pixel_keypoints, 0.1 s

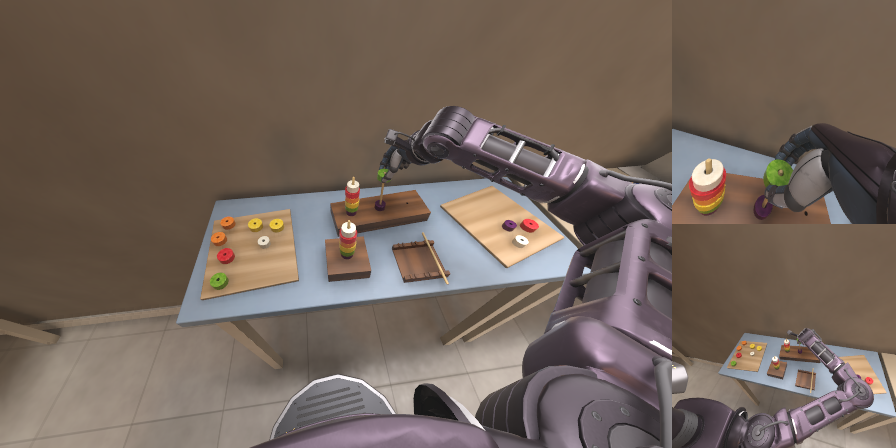R 121 -126 553, -34 56 75, 13 -77 63, 28, tips 13 19 104, 20 58 105, 5 59 105, -8 35 50, -18 34 45. Base. Camera 1354, 0 -65 -76

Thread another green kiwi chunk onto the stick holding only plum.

R573388568546449567546437548t500507499i500497499m500497499r500500500l500500500 B500500500
